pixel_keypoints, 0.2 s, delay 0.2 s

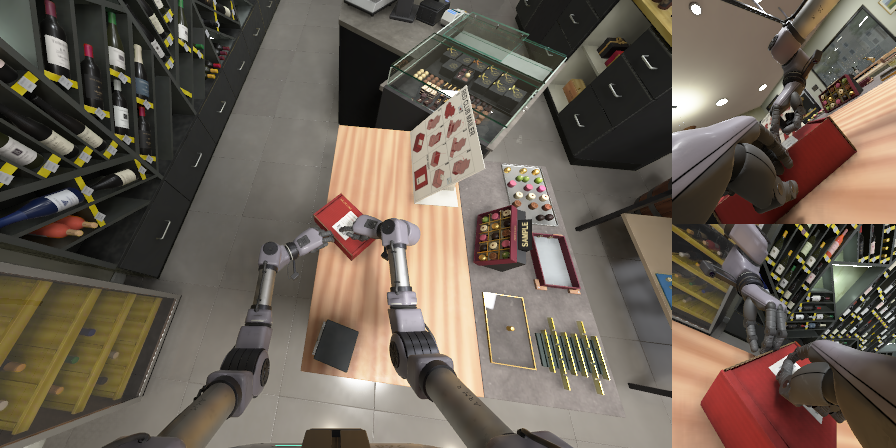R 76 46 860, -20 30 93, -86 -51 -2, 0, tips 33 78 95, 26 108 122, 5 40 64, -11 38 59, -27 36 54. L -30 68 862, 55 0 83, -65 62 43, 16, tips 15 -31 124, 22 -62 125, 5 -62 125, -11 -40 66, -27 -38 59. Base. Head 0 66. Camera 1748, 0 -41 -91

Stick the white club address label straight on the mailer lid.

R527506502520521502516517502t500500501i500500500m500500500r500500500l500500500 L471528500487530503495520497t500499500i500500500m500498501r500500500l500500500 B500500500 E500500
